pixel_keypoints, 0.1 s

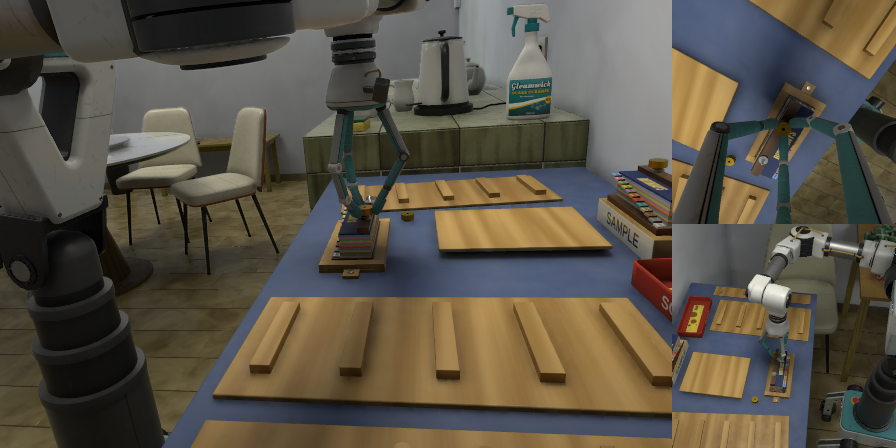R 42 -24 705, 8 94 32, -98 2 19, 18, tips 0 -16 199, 13 8 199, -14 7 199. Camera 1084, -8 -94 -32

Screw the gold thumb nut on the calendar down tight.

R521352501533475494521472507t500508498i491495497m508492497
